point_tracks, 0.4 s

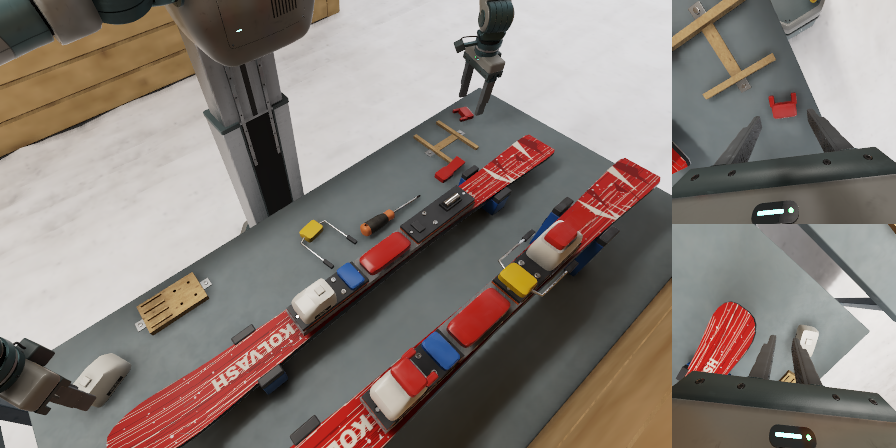R -431 287 623, 4 58 81, -92 -29 25, 29. L 423 -383 1174, 5 58 81, -33 -76 56, 85. Base. Camera 801, -4 -58 -81
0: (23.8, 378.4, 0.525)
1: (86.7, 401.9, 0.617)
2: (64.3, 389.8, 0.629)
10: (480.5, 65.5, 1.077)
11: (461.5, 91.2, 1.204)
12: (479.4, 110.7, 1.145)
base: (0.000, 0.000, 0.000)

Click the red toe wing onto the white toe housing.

0: (23.7, 378.3, 0.525)
1: (86.6, 401.8, 0.617)
2: (64.3, 389.7, 0.629)
10: (479.4, 67.5, 1.081)
11: (462.3, 94.7, 1.202)
12: (476.3, 110.4, 1.155)
